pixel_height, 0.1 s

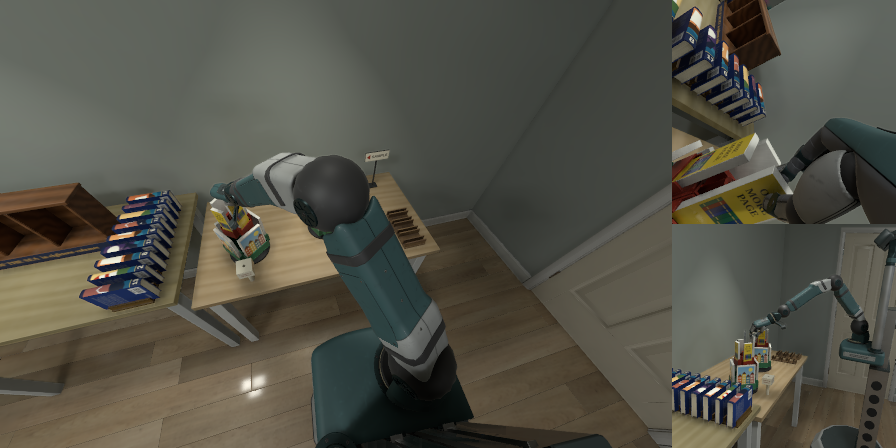R -356 543 546, -10 89 45, -89 -28 36, 0, tips 15 37 124, 16 59 125, 7 45 63. Base. Head -9 50. Camera 874, 0 77 64, 100 0 0

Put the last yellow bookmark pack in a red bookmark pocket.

R233204314497503501501t501514495i502488496m500500501 B500500500 E501500
